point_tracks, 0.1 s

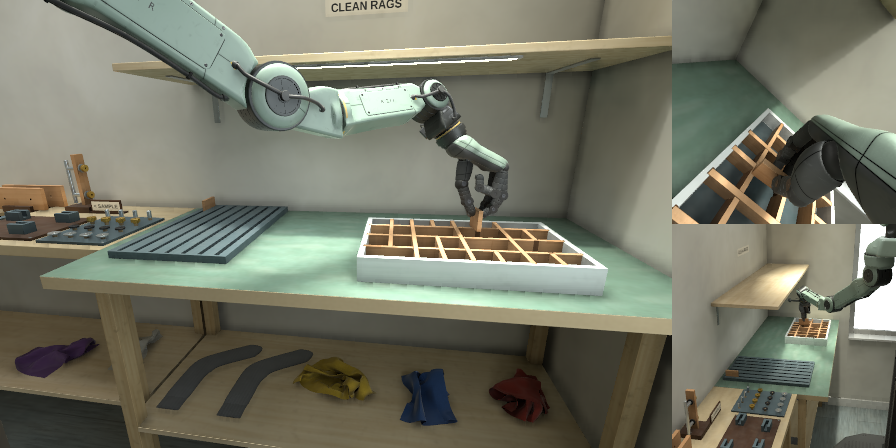R 318 -33 773, 2 98 19, 99 1 -12, 4, tips 20 42 148, 30 65 150, 9 65 150, -13 46 71. Base. Camera 295, -2 -96 -28
0: (481.1, 153.2, 0.750)
1: (472.0, 208.1, 0.775)
2: (483.2, 208.1, 0.772)
3: (0.020, 0.042, 0.148)
4: (0.030, 0.065, 0.150)
5: (0.009, 0.065, 0.150)
6: (-0.013, 0.046, 0.071)
base: (0.000, 0.000, 0.000)

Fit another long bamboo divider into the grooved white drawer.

0: (486.1, 154.7, 0.743)
1: (478.3, 210.1, 0.767)
2: (487.8, 210.0, 0.764)
3: (0.021, 0.057, 0.143)
4: (0.029, 0.058, 0.147)
5: (0.008, 0.057, 0.147)
